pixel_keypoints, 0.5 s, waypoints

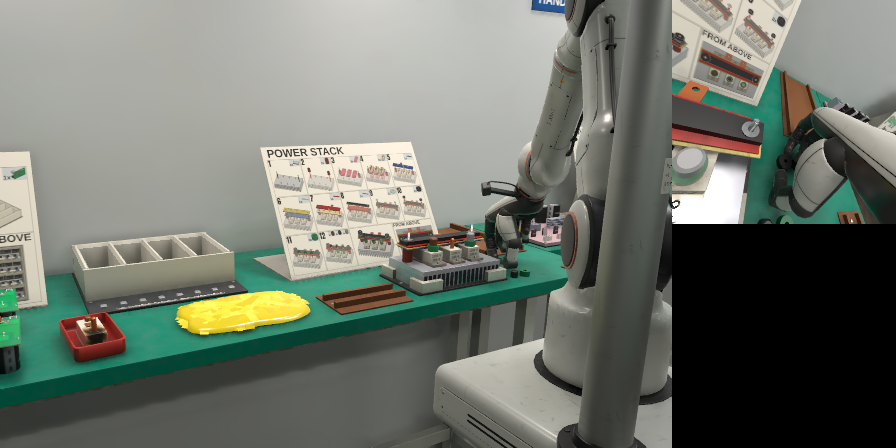R 381 97 1394, -1 97 23, -11 -23 97, 17, tips 24 40 155, 24 94 157, 9 62 105, -14 57 93, -31 55 84. Base. Camera 398, 2 -97 -22

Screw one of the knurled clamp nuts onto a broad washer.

R665486500663563503659558497t500505500i501493500m500500500r500500499l500500500 B500500500
